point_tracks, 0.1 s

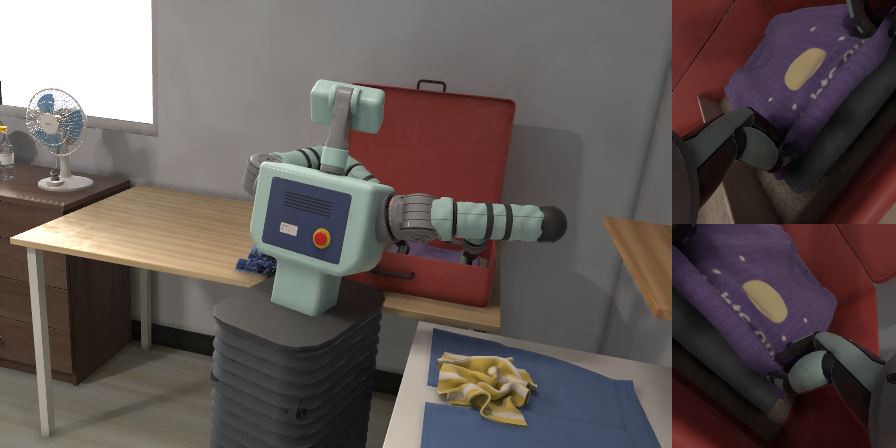R 383 169 1843, -13 99 8, 23 -5 97, 3, tips 20 32 104, 24 47 104, 4 47 104. L 195 137 1888, -14 99 9, -39 3 -92, 3, tips 14 -35 102, 13 -51 104, 3 -50 104. Base. Camera 748, 8 -95 -31
0: (469.3, 240.1, 1.832)
1: (463.2, 280.3, 1.832)
2: (463.4, 279.2, 1.854)
3: (0.020, 0.032, 0.104)
4: (0.024, 0.047, 0.104)
5: (0.004, 0.047, 0.104)
10: (404.5, 229.2, 1.878)
11: (397.6, 268.2, 1.878)
12: (399.8, 267.5, 1.899)
13: (0.014, -0.035, 0.102)
14: (0.013, -0.051, 0.104)
15: (0.003, -0.050, 0.104)
base: (0.000, 0.000, 0.000)

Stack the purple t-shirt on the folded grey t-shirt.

0: (469.3, 239.8, 1.823)
1: (462.9, 280.0, 1.826)
2: (463.1, 278.9, 1.846)
3: (0.017, 0.059, 0.090)
4: (0.017, 0.033, 0.097)
5: (0.004, 0.041, 0.100)
10: (404.6, 228.3, 1.868)
11: (397.9, 267.4, 1.872)
12: (399.8, 266.6, 1.891)
13: (0.016, -0.056, 0.092)
14: (0.016, -0.033, 0.097)
15: (0.003, -0.043, 0.101)
